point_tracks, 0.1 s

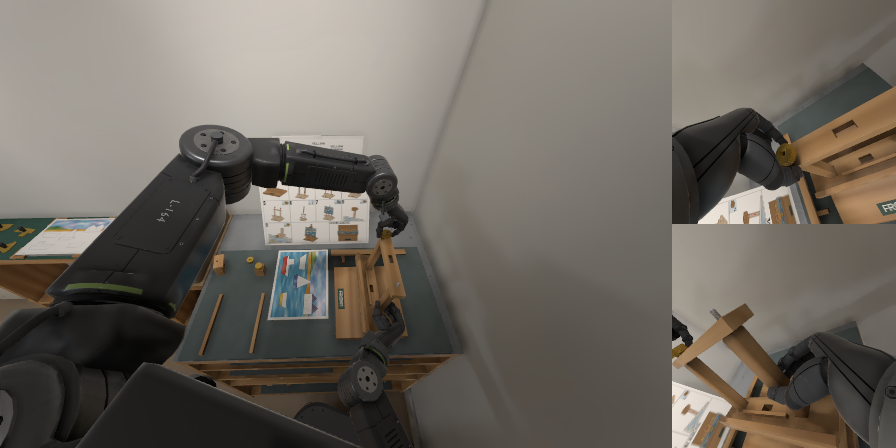R 126 212 586, -9 -54 83, 98 11 18, 15, tips 13 23 105, 19 50 105, 4 51 105, -11 51 102, -23 46 92. L 138 28 615, -24 67 70, -94 1 -33, 19, tips 14 -18 104, 12 -62 105, 6 -37 54, -8 -34 49, -18 -34 45. Base. Head 17 46. Camera 724, 0 -69 -72
0: (398.1, 350.9, 0.486)
1: (376.9, 303.8, 0.583)
2: (389.4, 304.4, 0.589)
3: (0.013, 0.023, 0.105)
4: (0.019, 0.050, 0.105)
5: (0.004, 0.051, 0.105)
6: (-0.011, 0.051, 0.102)
7: (-0.023, 0.046, 0.092)
10: (405.4, 200.7, 0.531)
11: (379.1, 233.4, 0.609)
12: (391.3, 233.0, 0.622)
13: (0.014, -0.018, 0.104)
14: (0.012, -0.062, 0.105)
15: (0.006, -0.037, 0.054)
16: (-0.008, -0.034, 0.049)
17: (-0.018, -0.034, 0.045)
base: (0.000, 0.000, 0.000)
head: (0.290, 0.807)

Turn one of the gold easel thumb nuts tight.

0: (398.3, 350.9, 0.486)
1: (379.6, 303.9, 0.584)
2: (387.0, 304.3, 0.588)
3: (0.016, 0.046, 0.097)
4: (0.018, 0.038, 0.101)
5: (0.003, 0.045, 0.103)
6: (-0.010, 0.047, 0.101)
7: (-0.023, 0.047, 0.092)
10: (404.9, 200.5, 0.531)
11: (381.8, 236.7, 0.602)
12: (389.7, 230.2, 0.627)
13: (0.013, -0.016, 0.104)
14: (0.012, -0.063, 0.105)
15: (0.006, -0.036, 0.060)
16: (-0.009, -0.033, 0.054)
17: (-0.018, -0.033, 0.048)
